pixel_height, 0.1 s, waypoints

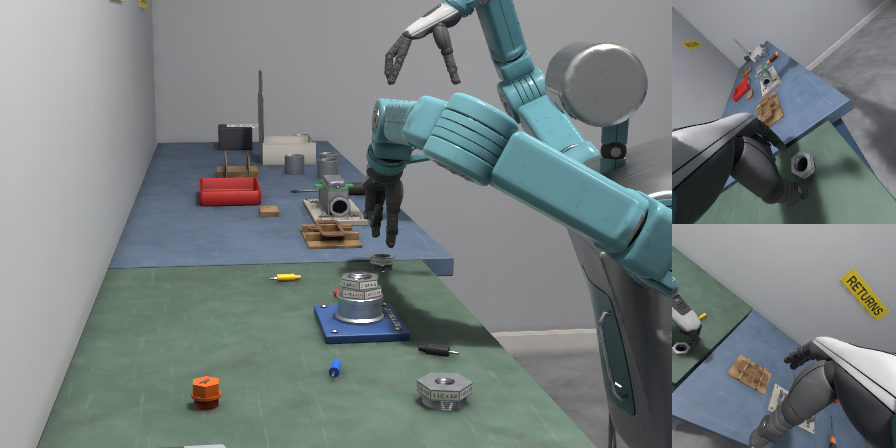R 162 90 1779, 0 100 0, -100 0 5, 96, tips 15 -12 123, 21 106 124, 4 106 125. L 79 333 1538, 1 100 0, 28 -1 -96, 37, tips 15 -11 125, 15 -82 125, 7 -44 74. Base. Camera 397, 0 20 98, 100 0 0

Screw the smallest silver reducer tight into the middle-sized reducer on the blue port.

R423077307500500500500t500500500 L383241048501494500501t500500500i500500500m500500500 B500500500
